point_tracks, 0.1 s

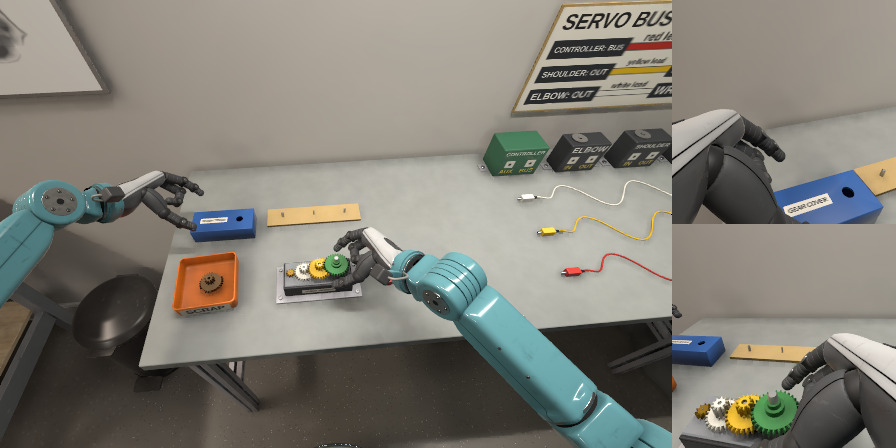R 5 73 594, -72 42 56, 3 -78 62, 41, tips 14 9 124, 14 86 125, 6 44 68. L -284 -33 651, 66 41 63, 10 78 -62, 51, tips 15 -2 124, 15 -91 125, 6 -43 74. Base. Camera 1335, 0 -62 -79
0: (391.1, 237.4, 0.526)
1: (337.1, 277.9, 0.575)
2: (338.0, 249.4, 0.613)
3: (0.014, 0.009, 0.124)
4: (0.014, 0.086, 0.125)
5: (0.006, 0.044, 0.068)
10: (129.3, 176.6, 0.576)
11: (189.8, 220.2, 0.630)
12: (195.8, 193.7, 0.673)
13: (0.015, -0.002, 0.124)
14: (0.015, -0.091, 0.125)
15: (0.006, -0.043, 0.074)
base: (0.000, 0.000, 0.000)

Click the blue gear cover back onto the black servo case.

0: (391.7, 236.9, 0.524)
1: (337.3, 277.7, 0.572)
2: (338.3, 248.6, 0.611)
3: (0.015, 0.007, 0.124)
4: (0.015, 0.085, 0.125)
5: (0.006, 0.043, 0.073)
10: (131.0, 177.0, 0.578)
11: (191.2, 220.4, 0.631)
12: (197.0, 194.1, 0.675)
13: (0.015, -0.002, 0.125)
14: (0.015, -0.092, 0.125)
15: (0.006, -0.044, 0.074)
